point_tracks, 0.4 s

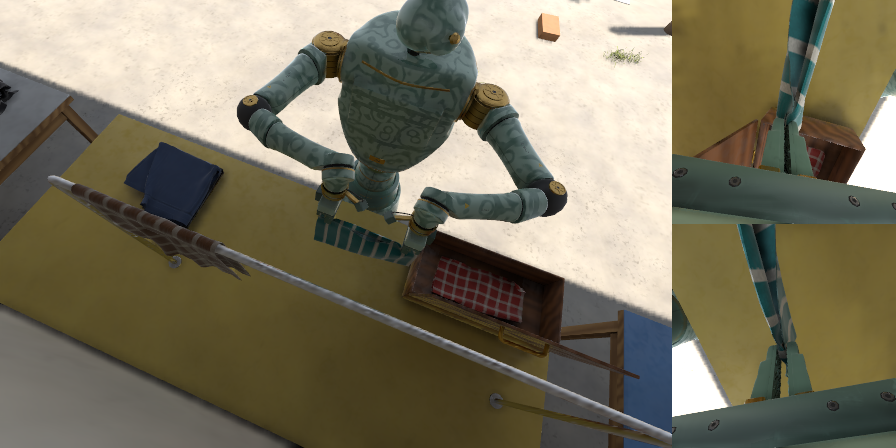R -20 -19 894, -12 54 83, -36 76 -54, 9. L 199 70 870, -13 54 83, 36 -76 54, 3. Base. Camera 1073, 6 -40 -92
0: (332.8, 191.1, 0.794)
1: (330.0, 213.0, 0.902)
2: (326.4, 220.4, 0.886)
10: (419.6, 225.1, 0.770)
11: (405.5, 244.2, 0.876)
12: (403.6, 250.7, 0.864)
base: (0.000, 0.000, 0.000)

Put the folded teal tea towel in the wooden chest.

0: (332.9, 191.3, 0.794)
1: (329.8, 213.6, 0.901)
2: (326.7, 220.1, 0.887)
10: (419.7, 225.3, 0.770)
11: (405.6, 244.8, 0.876)
12: (403.9, 250.6, 0.865)
base: (-0.001, 0.108, -0.002)
